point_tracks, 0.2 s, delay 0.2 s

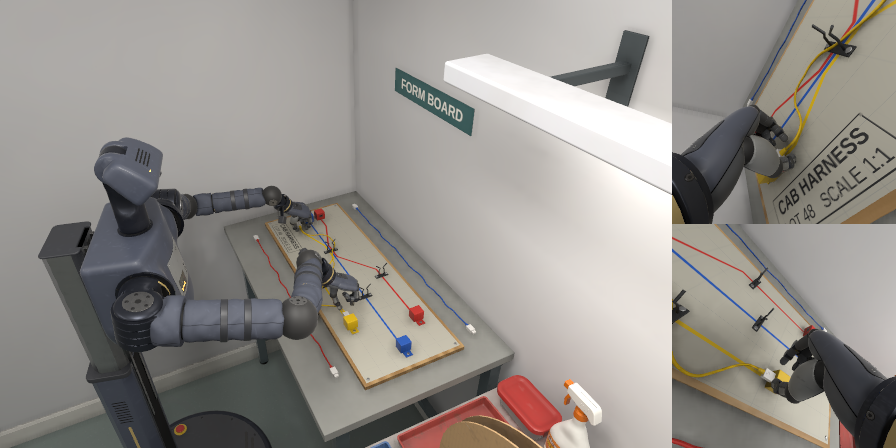R 31 247 1550, 9 88 47, 91 -26 32, 14, tips 15 26 124, 15 67 126, 7 43 74, -10 40 66, -22 39 60. L -135 16 1982, -3 64 76, -97 17 -19, 12, tips 15 -28 124, 15 -66 125, 7 -44 74, -10 -40 66, -21 -39 60. Base. Camera 1148, -4 -82 -57
0: (341.8, 270.4, 1.494)
1: (340.0, 304.7, 1.544)
2: (349.9, 301.2, 1.555)
3: (0.015, 0.026, 0.124)
4: (0.015, 0.067, 0.126)
5: (0.007, 0.043, 0.074)
6: (-0.010, 0.040, 0.066)
7: (-0.022, 0.039, 0.060)
10: (300.3, 206.8, 1.890)
11: (296.9, 227.8, 1.979)
12: (304.8, 226.5, 1.985)
13: (0.015, -0.028, 0.124)
14: (0.015, -0.066, 0.125)
15: (0.007, -0.044, 0.074)
16: (-0.010, -0.040, 0.066)
17: (-0.021, -0.039, 0.060)
base: (0.000, 0.000, 0.000)

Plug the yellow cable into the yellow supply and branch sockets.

0: (341.8, 270.4, 1.494)
1: (339.9, 304.7, 1.544)
2: (349.9, 301.2, 1.555)
3: (0.016, 0.027, 0.124)
5: (0.006, 0.044, 0.073)
7: (-0.021, 0.039, 0.060)
10: (300.3, 206.8, 1.890)
11: (298.1, 227.6, 1.980)
12: (303.6, 226.7, 1.984)
13: (0.015, -0.035, 0.124)
14: (0.016, -0.058, 0.125)
16: (-0.010, -0.040, 0.065)
